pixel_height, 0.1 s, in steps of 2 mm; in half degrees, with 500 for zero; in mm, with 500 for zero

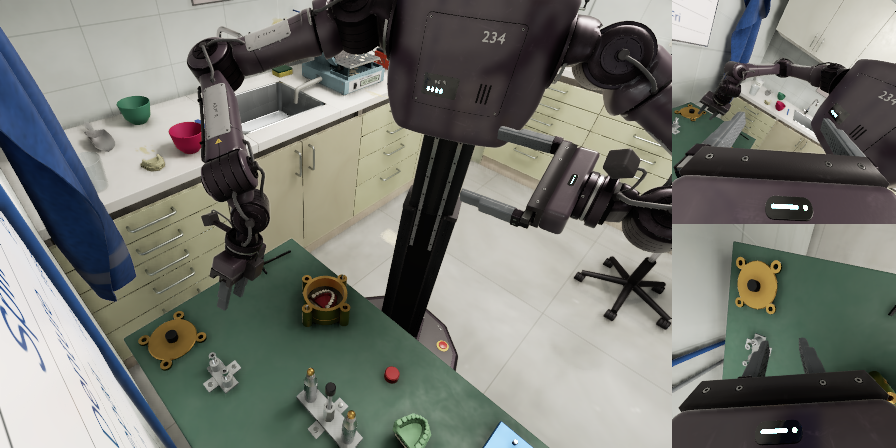R -188 643 483, -26 94 -20, 40 30 87, 42. L 232 292 464, -78 7 62, 54 -44 72, 110. Camera 1631, 3 67 74, 100 -4 0

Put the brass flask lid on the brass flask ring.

R216302489508486509500 L488164669500500500500
